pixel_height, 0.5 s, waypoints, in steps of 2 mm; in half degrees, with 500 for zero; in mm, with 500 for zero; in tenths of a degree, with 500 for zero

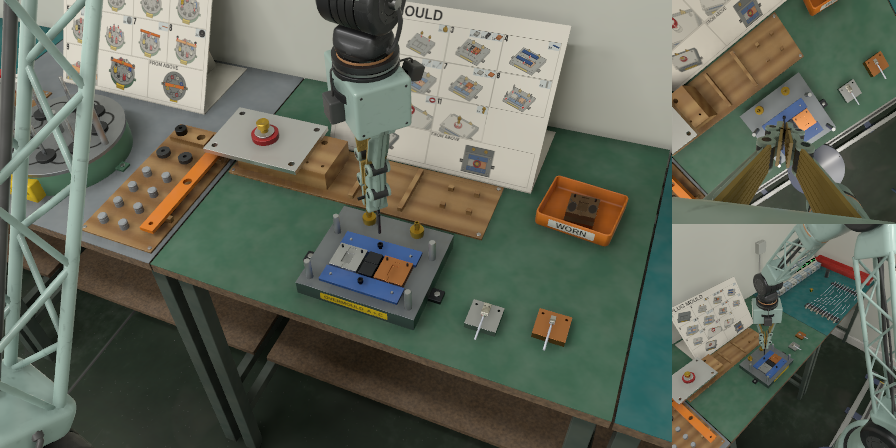R -7 733 770, 0 100 0, 35 0 -94, 3. Base. Camera 1672, -7 72 70, 100 9 0

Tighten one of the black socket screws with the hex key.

R375208456500456500497 B500500500
